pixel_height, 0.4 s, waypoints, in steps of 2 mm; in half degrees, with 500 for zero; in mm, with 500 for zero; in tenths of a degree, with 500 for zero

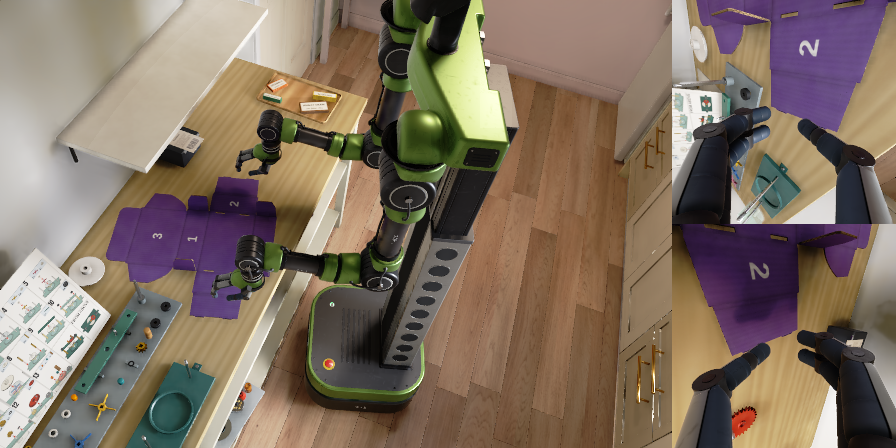R -168 1484 1297, -61 79 5, -79 -61 2, 29, tips 0 -24 145, 12 23 147, -12 23 147. L -188 1483 816, -61 79 1, 79 61 -5, 29, tips 0 24 146, 12 -23 146, -12 -23 146. Base. Camera 2434, 7 80 59, 100 -9 0

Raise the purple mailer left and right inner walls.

R246169446513500500501t500500500i500500500m500500500 L219317447487499501501t500500500i500500500m500500500 B500501500
